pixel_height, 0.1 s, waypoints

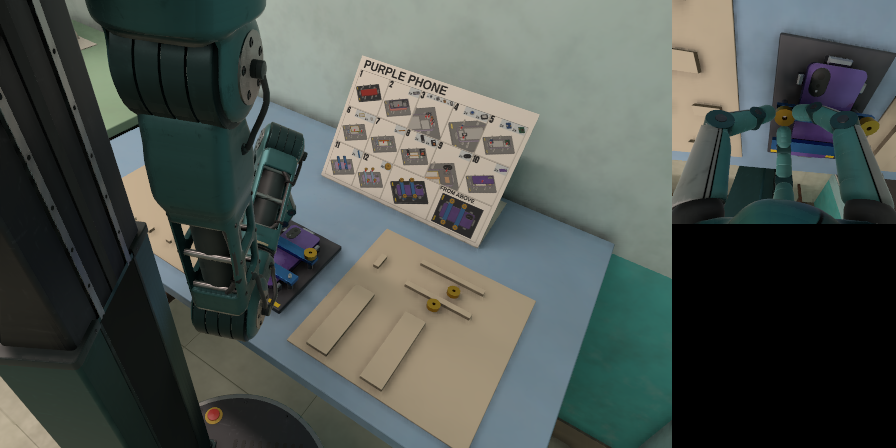R -105 660 694, 0 100 0, 56 0 -83, 23, tips 0 -20 150, 18 10 151, -16 9 151. Base. Camera 719, 4 68 73, 100 -6 0

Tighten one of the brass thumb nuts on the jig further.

R265219073500500500502t500498501i502501501m498502500 B500500500
